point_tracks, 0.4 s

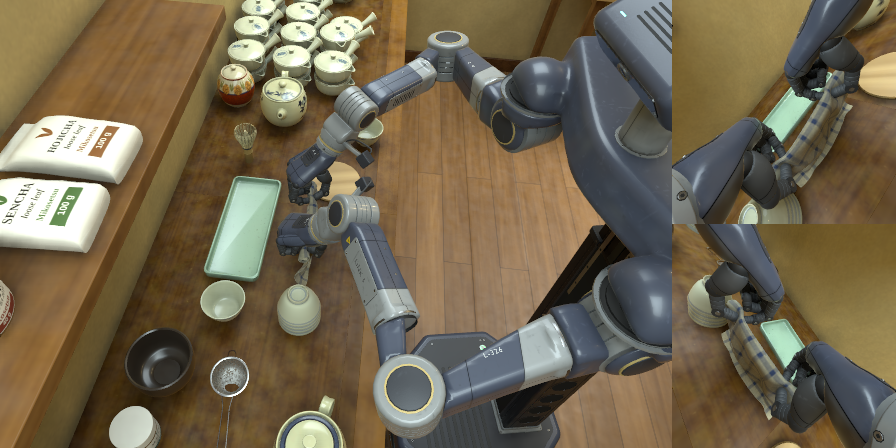R -60 -49 1119, -1 63 77, -91 31 -27, 1, tips 18 31 107, 19 51 108, 7 43 72, -10 41 65, -21 39 59. L -67 53 1040, -2 60 80, 87 41 -28, 0, tips 18 -31 106, 19 -51 108, 7 -43 72, -10 -41 64, -21 -39 58. Base. Camera 952, 3 -61 -79
0: (306.0, 161.1, 1.026)
1: (312.1, 199.4, 1.122)
2: (303.1, 202.4, 1.116)
3: (0.018, 0.031, 0.107)
4: (0.019, 0.051, 0.108)
5: (0.007, 0.043, 0.072)
6: (-0.010, 0.041, 0.065)
7: (-0.021, 0.039, 0.059)
10: (300.0, 212.7, 0.944)
11: (306.6, 250.9, 1.037)
12: (298.0, 246.7, 1.043)
13: (0.018, -0.031, 0.106)
14: (0.019, -0.051, 0.108)
15: (0.007, -0.043, 0.072)
16: (-0.010, -0.041, 0.064)
17: (-0.021, -0.039, 0.058)
base: (0.000, 0.000, 0.000)

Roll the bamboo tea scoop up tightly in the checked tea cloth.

0: (324.8, 179.4, 1.067)
1: (334.1, 214.6, 1.161)
2: (325.9, 217.9, 1.157)
3: (0.018, 0.032, 0.106)
4: (0.019, 0.049, 0.107)
5: (0.007, 0.043, 0.073)
6: (-0.010, 0.040, 0.064)
10: (320.6, 231.0, 0.984)
11: (330.7, 265.8, 1.076)
12: (322.3, 262.1, 1.084)
13: (0.017, -0.032, 0.106)
14: (0.020, -0.049, 0.106)
15: (0.006, -0.043, 0.073)
16: (-0.010, -0.041, 0.065)
17: (-0.021, -0.040, 0.058)
